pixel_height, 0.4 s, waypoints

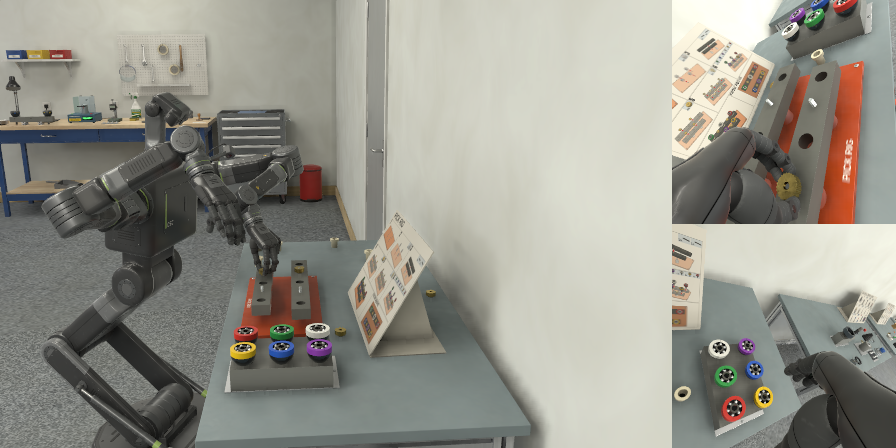R -257 385 1346, 0 100 1, 72 0 -70, 96, tips 15 -12 123, 21 106 124, 4 106 125, -13 107 122, -28 104 102. L -222 612 1743, 0 100 1, -72 0 70, 22, tips 14 -28 124, 24 -65 126, 6 -66 125, -10 -41 57, -21 -41 52. Base. Camera 706, 0 26 97, 100 1 0

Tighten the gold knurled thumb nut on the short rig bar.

R224232321500500500500 L262268094499579501485t504483495i498511497m500507498r500498498l500499499 B500500500
